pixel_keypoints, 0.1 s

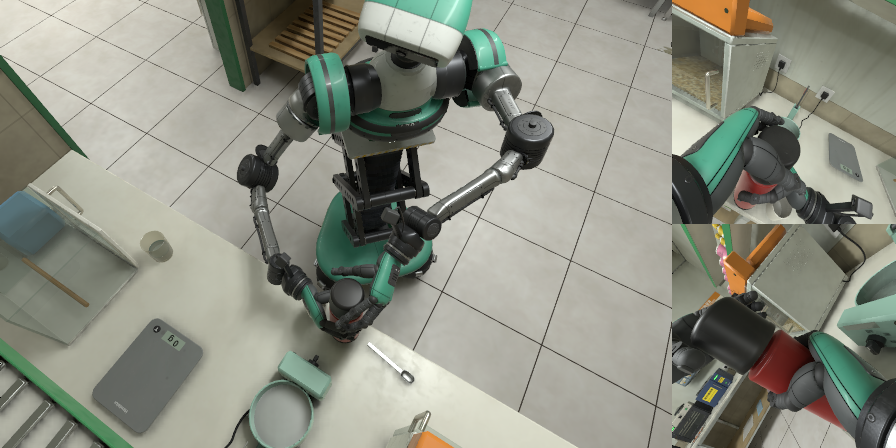R 50 200 896, 100 3 -2, -4 88 -48, 47, tips 15 10 124, 21 75 124, 4 70 125, -13 75 121, -27 94 107. L 7 148 807, -85 33 41, -11 -87 49, 96, tips 15 9 124, 21 -103 125, 4 -104 125, -12 -104 122, -28 -103 103. Camera 1022, 0 -49 -87

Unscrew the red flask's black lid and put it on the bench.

R468638491519610500523644508t500531496i500482497m500495498r500494499l500497501 L557594489504566501501647501t500500500i500500500m500501499r500500500l500499500
